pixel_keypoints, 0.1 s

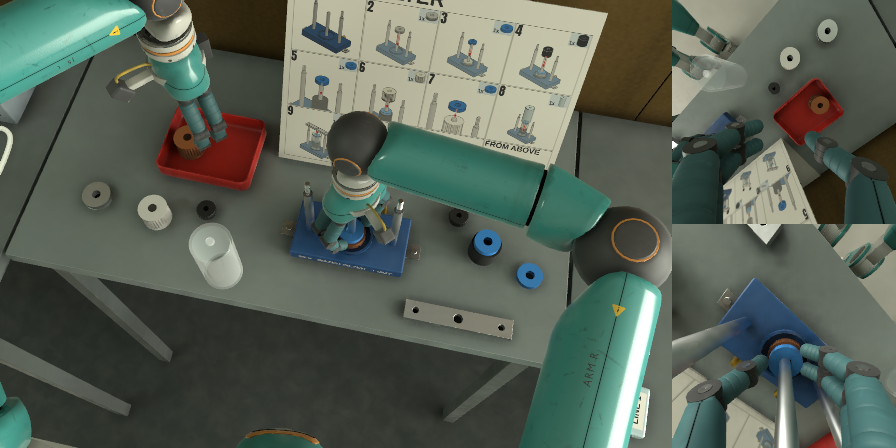R 25 6 935, 0 41 91, -83 50 -23, 34, tips 0 -26 145, 12 25 146, -12 25 147. L -183 -138 834, 0 41 91, -54 -77 34, 45, tips 0 32 146, 12 -30 146, -12 -31 147. Base. Camera 905, 0 -41 -91

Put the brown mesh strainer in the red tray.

R518448499526495497505514502t500504500i500497500m500496500 L339252500348312501373369499t500500500i500500500m500500500 B500500500
